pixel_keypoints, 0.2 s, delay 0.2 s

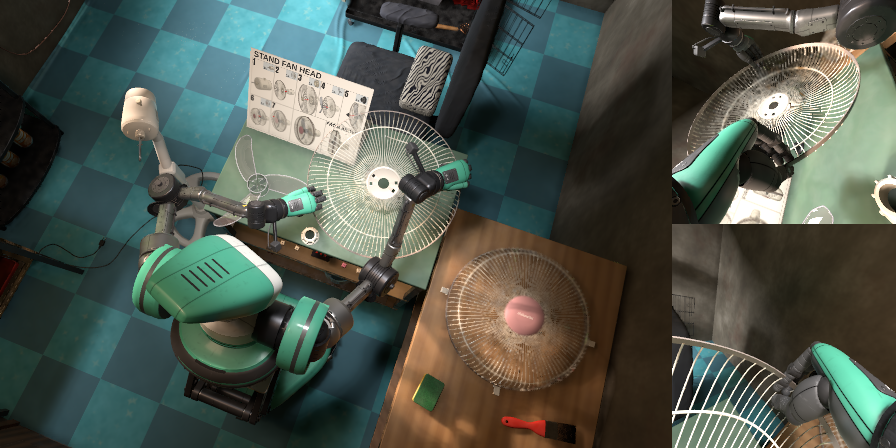R 345 -163 1285, 29 -18 94, 92 -24 -32, 2, tips 15 31 124, 21 48 125, 5 49 123, -13 49 122, -28 53 110. L -66 -60 1397, 28 -12 95, -92 24 31, 0, tips 15 -41 124, 22 -53 124, 4 -60 124, -12 -60 121, -27 -56 109. Base. Camera 2259, 0 -28 -96

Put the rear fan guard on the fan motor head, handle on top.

R605425458609401448615400448t505533486i498483492m500496497r502493496l502495498 L456469514471447502475447503t504470484i498515493m500504498r500503499l500500500 B500500500
